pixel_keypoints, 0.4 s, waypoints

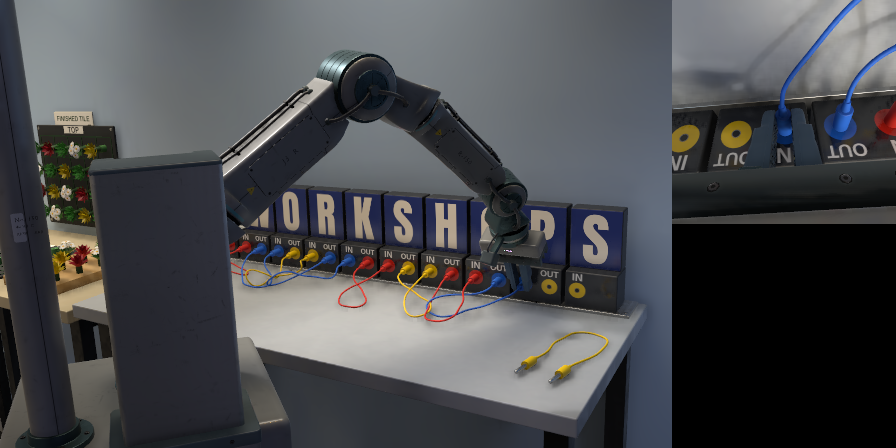R 354 112 1370, 30 75 59, -84 -9 54, 13. Base. Camera 1371, -5 -97 -23

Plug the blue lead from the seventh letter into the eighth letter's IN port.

R673517499697589494668583503 B500500500
